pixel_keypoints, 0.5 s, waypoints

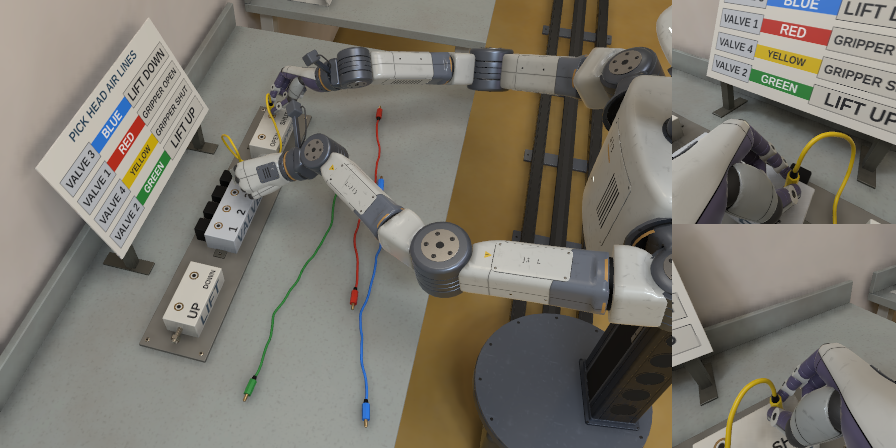R -139 -264 1499, -60 70 39, -49 -71 51, 0, tips 18 37 123, 16 59 126, 6 45 63, -10 43 56, -22 42 51. L -194 -109 1382, -40 -2 92, 87 -33 37, 0, tips 17 -36 124, 16 -57 126, 7 -45 63, -10 -43 56, -22 -42 51. Base. Camera 1099, -1 -61 -79

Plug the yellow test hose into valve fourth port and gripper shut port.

R468273511440340511436332511t502532483i507466481m500500500r500500500l500500500 L423424514412427513403433513t502468484i506534481m500500500r500500500l500500500 B500500500
